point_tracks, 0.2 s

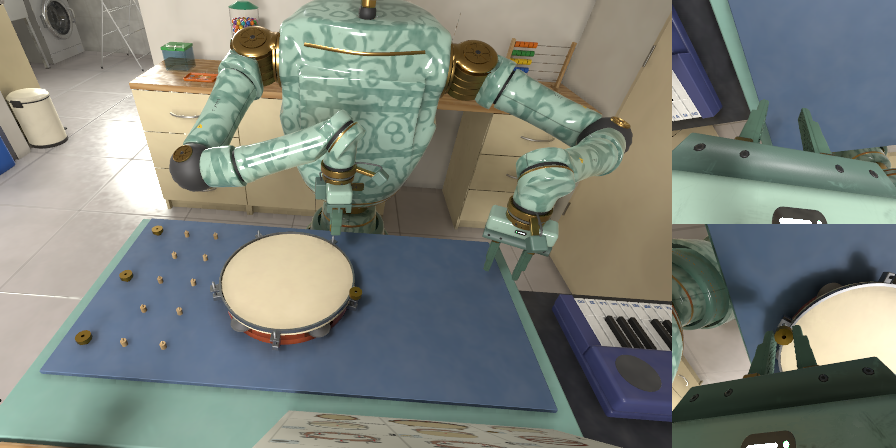R -1 2 801, -5 78 62, 8 62 -78, 24. L 323 86 713, -4 79 62, -90 -30 32, 42. Base. Camera 603, 5 -78 -62
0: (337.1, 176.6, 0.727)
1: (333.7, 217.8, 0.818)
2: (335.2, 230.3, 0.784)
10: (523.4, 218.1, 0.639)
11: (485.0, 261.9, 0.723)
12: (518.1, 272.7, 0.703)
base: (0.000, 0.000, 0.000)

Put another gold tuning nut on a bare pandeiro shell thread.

0: (335.6, 178.6, 0.729)
1: (332.6, 222.8, 0.811)
2: (333.3, 228.5, 0.795)
10: (523.4, 218.1, 0.639)
11: (484.9, 261.8, 0.723)
12: (518.0, 272.6, 0.702)
